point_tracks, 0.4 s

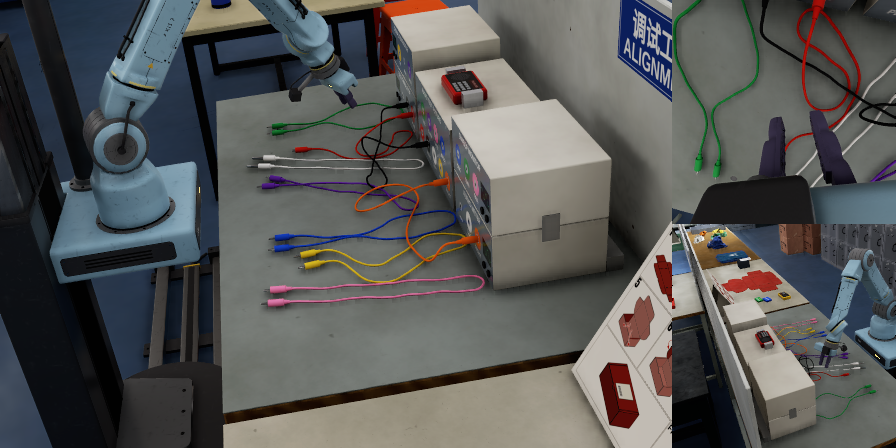R 20 -287 1998, 45 64 63, 53 38 -76, 24. Base. Camera 889, -11 -85 -51
0: (319.9, 58.5, 1.923)
1: (338.8, 95.5, 2.015)
2: (349.0, 100.6, 1.982)
base: (0.000, 0.000, 0.000)

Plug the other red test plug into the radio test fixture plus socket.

0: (313.7, 62.0, 1.901)
1: (320.7, 98.9, 2.002)
2: (337.9, 100.3, 1.984)
